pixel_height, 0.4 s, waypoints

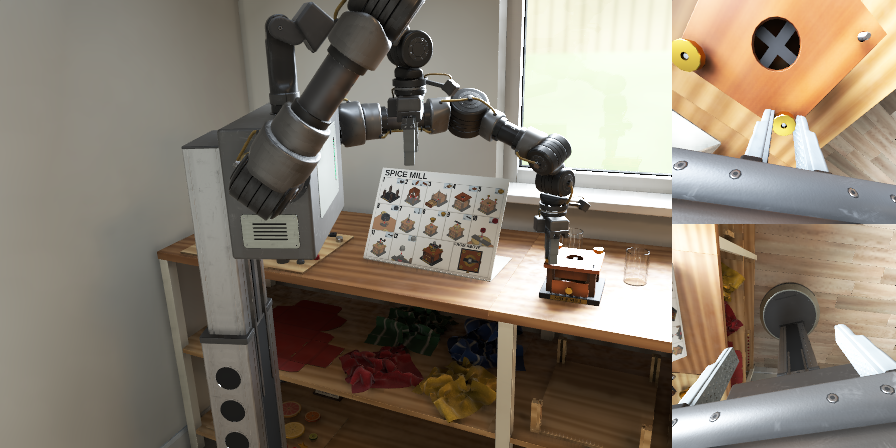R 139 287 1261, 0 100 0, -18 0 -98, 110. L 523 644 1501, 0 100 0, -2 0 -100, 23. Base. Camera 755, -2 33 95, 100 6 0

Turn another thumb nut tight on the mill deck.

R410151468 L550256111500610500477
